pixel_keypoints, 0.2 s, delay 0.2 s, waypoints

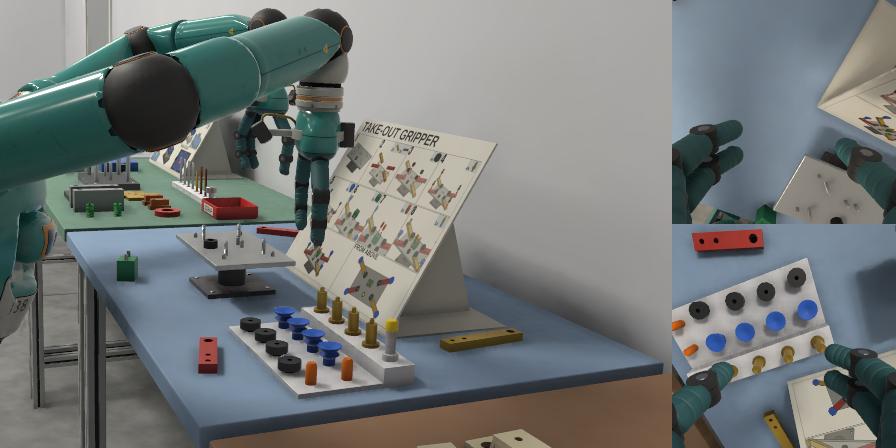R -29 0 1102, -5 98 20, -14 -21 97, 72, tips 0 -49 146, 12 40 147, -12 40 147. L -127 -111 1541, -5 98 19, 73 16 -66, 73, tips 0 50 146, 12 -40 147, -12 -40 147. Base. Camera 1217, 5 -98 -19

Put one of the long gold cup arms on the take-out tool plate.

R480359501479507510473491490t500515500i500489500m500489500 L450344559465440573431435544t500486500i500511500m500511500
